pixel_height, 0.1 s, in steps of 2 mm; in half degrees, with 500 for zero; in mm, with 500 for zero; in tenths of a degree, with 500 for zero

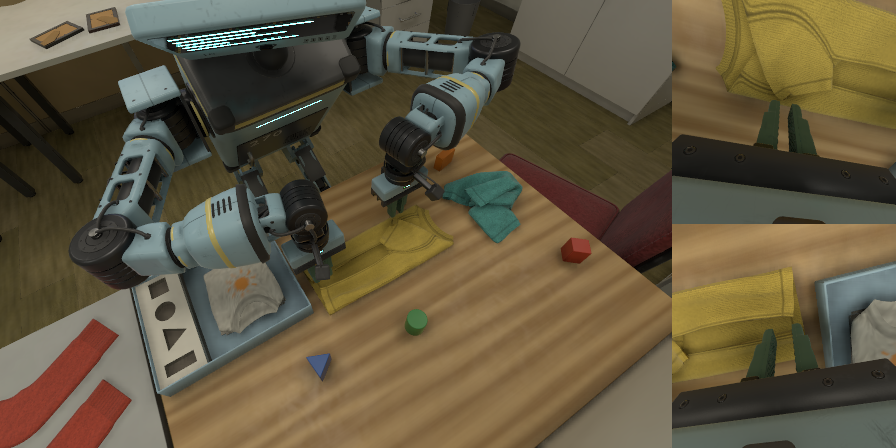R -71 645 312, 5 99 -9, -87 0 -50, 20. L 100 635 465, 1 100 1, -86 1 -51, 12. Base. Camera 1456, -5 83 56, 100 6 0

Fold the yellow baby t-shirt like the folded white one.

R318266406497500498505 L395217412500500500504 B500500500
